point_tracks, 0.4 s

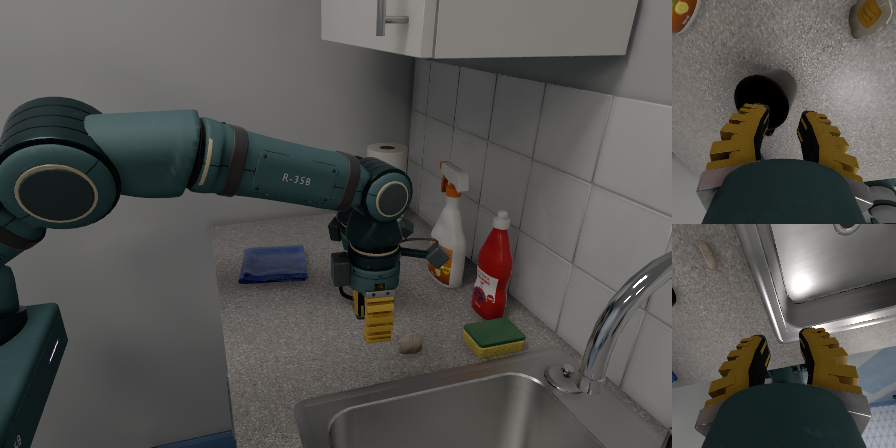R 50 136 662, 0 91 41, 18 40 -90, 35. L 56 86 902, 15 81 57, -42 58 -70, 34. Camera 561, 1 -91 -41
0: (373.5, 243.4, 0.613)
1: (365.8, 308.5, 0.687)
2: (375.4, 331.4, 0.637)
10: (356.6, 217.0, 0.833)
11: (358.7, 276.9, 0.883)
12: (369.3, 258.8, 0.921)

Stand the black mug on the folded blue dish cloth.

0: (373.7, 243.6, 0.613)
1: (366.0, 308.9, 0.686)
2: (375.4, 331.2, 0.638)
10: (355.9, 236.9, 0.852)
11: (358.0, 294.2, 0.903)
12: (368.2, 276.3, 0.939)
